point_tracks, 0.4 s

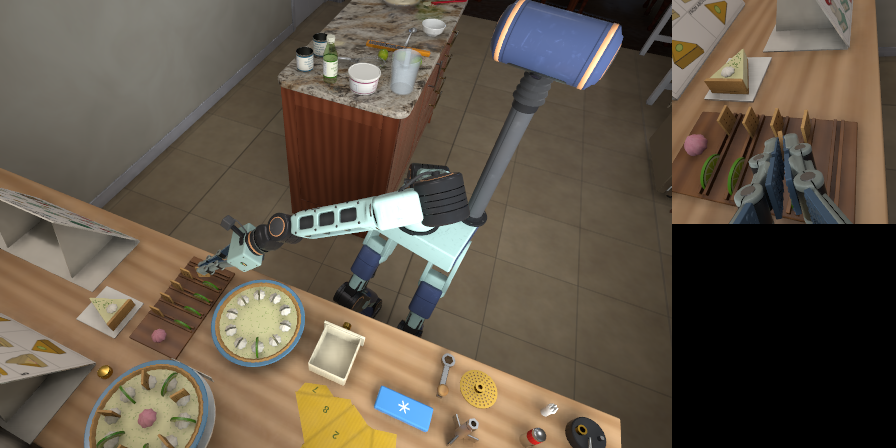R -341 113 1006, -81 36 46, 0 -78 62, 3. Base. Camera 979, 3 -62 -78
0: (236.7, 250.9, 0.952)
1: (203.8, 269.8, 0.999)
2: (205.6, 262.3, 1.014)
base: (0.000, 0.000, 0.000)

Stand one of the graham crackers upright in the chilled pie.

0: (246.7, 254.2, 0.937)
1: (213.2, 282.5, 0.966)
2: (212.3, 275.9, 0.978)
